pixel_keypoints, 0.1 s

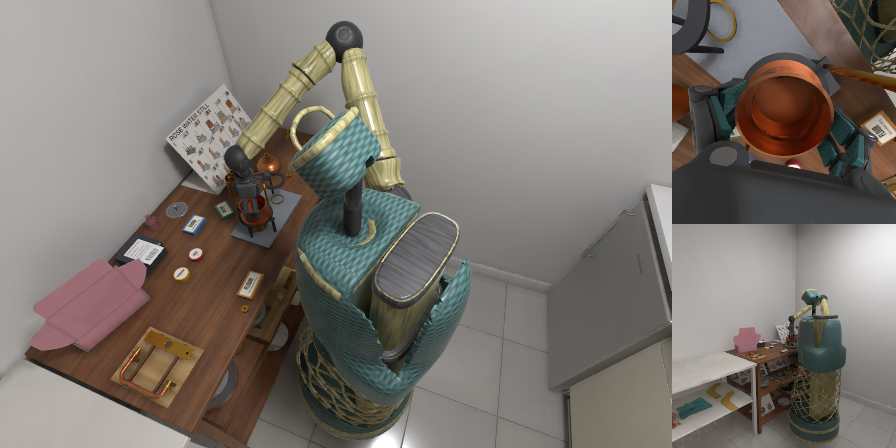R -303 -63 1282, 2 62 78, 13 77 -62, 96. Base. Camera 1091, -1 -62 -78

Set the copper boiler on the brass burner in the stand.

R410439501418454505417494497 B500500500
